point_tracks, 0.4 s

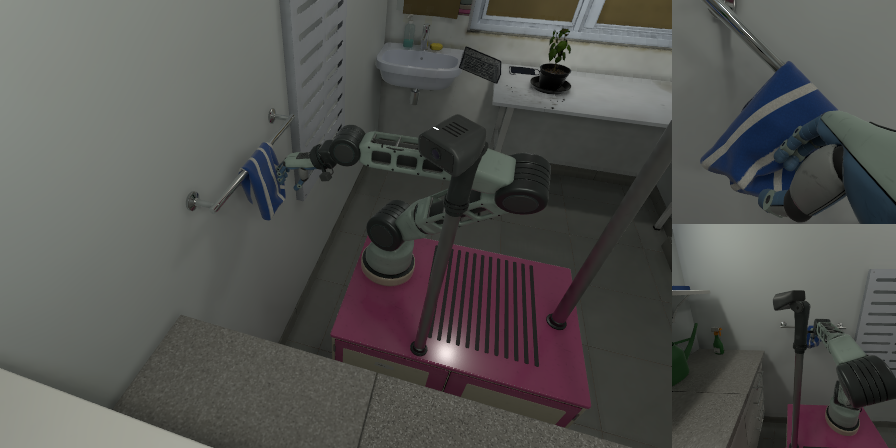R -128 -112 1102, -32 63 71, -90 -44 -2, 28, tips 13 19 104, 17 60 105, 4 60 105, -11 60 102, -23 61 92. Camera 1701, 0 -74 -67
0: (299.7, 149.2, 1.018)
1: (296.3, 186.1, 1.103)
2: (280.5, 178.5, 1.102)
3: (0.013, 0.019, 0.104)
4: (0.017, 0.060, 0.105)
5: (0.004, 0.060, 0.105)
6: (-0.011, 0.060, 0.102)
7: (-0.023, 0.061, 0.092)

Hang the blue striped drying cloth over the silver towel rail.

0: (302.6, 149.1, 1.014)
1: (301.4, 187.1, 1.100)
2: (282.1, 178.1, 1.099)
3: (0.013, 0.010, 0.104)
4: (0.017, 0.069, 0.105)
5: (0.004, 0.069, 0.105)
6: (-0.011, 0.069, 0.102)
7: (-0.023, 0.069, 0.092)
